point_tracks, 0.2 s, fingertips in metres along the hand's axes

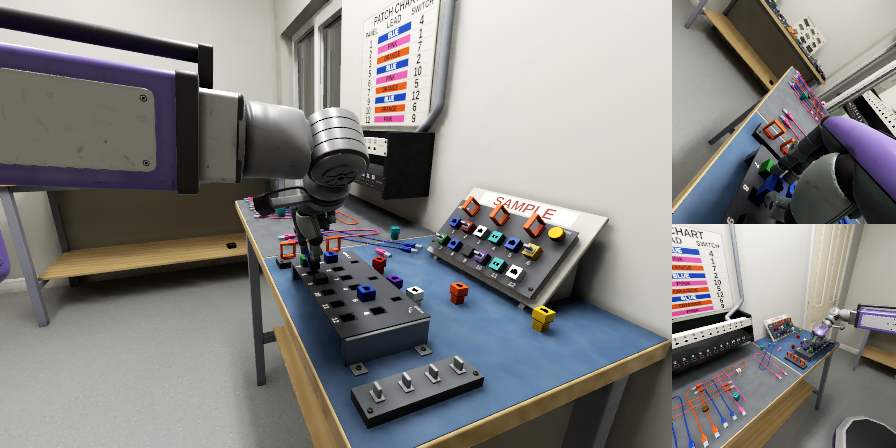R -41 45 532, 8 86 51, -38 -44 81, 14, tips 15 33 121, 24 63 123, 7 62 122, -8 28 64, -17 31 57. Base. Camera 285, 2 -96 -29
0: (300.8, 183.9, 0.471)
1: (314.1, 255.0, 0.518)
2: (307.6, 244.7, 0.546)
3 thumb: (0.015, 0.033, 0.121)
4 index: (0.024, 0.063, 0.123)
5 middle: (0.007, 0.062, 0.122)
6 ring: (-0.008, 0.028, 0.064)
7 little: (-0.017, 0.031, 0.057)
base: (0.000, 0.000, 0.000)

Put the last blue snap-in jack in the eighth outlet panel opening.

0: (300.9, 184.2, 0.472)
1: (312.5, 253.2, 0.524)
2: (308.7, 247.2, 0.540)
3 thumb: (0.016, 0.050, 0.115)
4 index: (0.022, 0.054, 0.121)
5 middle: (0.006, 0.053, 0.119)
6 ring: (-0.009, 0.028, 0.062)
7 little: (-0.016, 0.031, 0.058)
base: (0.000, 0.000, 0.001)
